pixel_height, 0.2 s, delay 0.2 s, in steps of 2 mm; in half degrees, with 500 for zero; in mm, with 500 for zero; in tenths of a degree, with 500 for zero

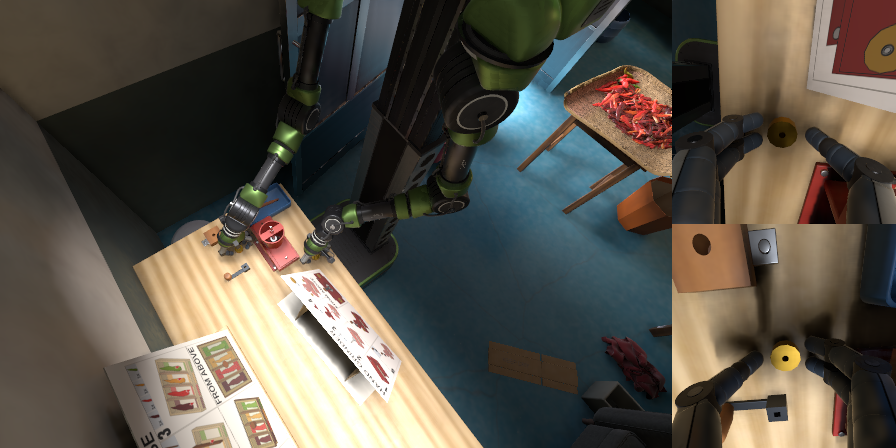R -270 1144 416, 1 100 0, 80 0 60, 42, tips 0 -30 146, 12 29 147, -12 29 147. L 12 1144 396, 0 100 0, -77 0 -64, 43, tips 0 31 146, 12 -29 146, -12 -29 147. Base. Camera 1963, 7 91 42, 100 -8 0

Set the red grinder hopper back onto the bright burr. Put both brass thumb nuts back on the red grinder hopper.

R237247410500500500466t500510499i500492499m500491499 L314255409500500500483t500493500i500506500m500506500 B500500500
